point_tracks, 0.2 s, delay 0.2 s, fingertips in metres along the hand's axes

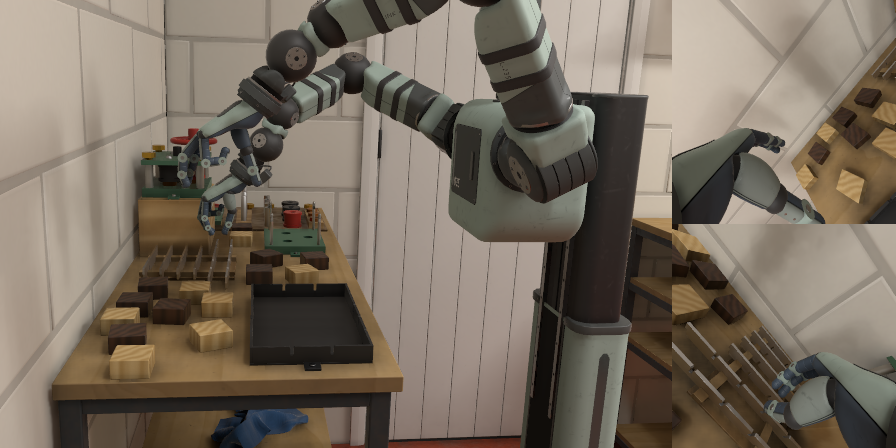R -244 11 1369, -3 98 22, -99 -1 -12, 14, tips 13 26 105, 20 52 105, 5 52 105, -8 34 56. L -165 -64 954, -3 98 22, 99 0 12, 81, tips 13 11 103, 20 -89 104, 6 -89 105, -8 -34 56. Base. Camera 404, 3 -98 -22
0: (216.7, 170.7, 1.343)
1: (225.2, 228.4, 1.371)
2: (208.8, 228.2, 1.367)
3 thumb: (0.013, 0.026, 0.105)
4 index: (0.020, 0.052, 0.105)
5 middle: (0.005, 0.052, 0.105)
6 ring: (-0.008, 0.034, 0.056)
10: (220.2, 93.9, 0.928)
11: (255.9, 179.1, 0.960)
12: (185.2, 178.2, 0.948)
13 thumb: (0.013, 0.011, 0.103)
14 index: (0.020, -0.089, 0.104)
15 middle: (0.006, -0.089, 0.105)
16 ring: (-0.008, -0.034, 0.056)
base: (0.000, 0.000, 0.000)

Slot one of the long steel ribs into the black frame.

0: (213.7, 182.7, 1.342)
1: (221.9, 240.1, 1.372)
2: (205.7, 239.9, 1.368)
5 middle: (0.005, 0.052, 0.104)
6 ring: (-0.009, 0.034, 0.056)
10: (220.5, 93.7, 0.929)
11: (256.1, 179.0, 0.960)
12: (185.4, 178.0, 0.949)
13 thumb: (0.013, 0.010, 0.103)
14 index: (0.019, -0.089, 0.104)
16 ring: (-0.008, -0.033, 0.056)
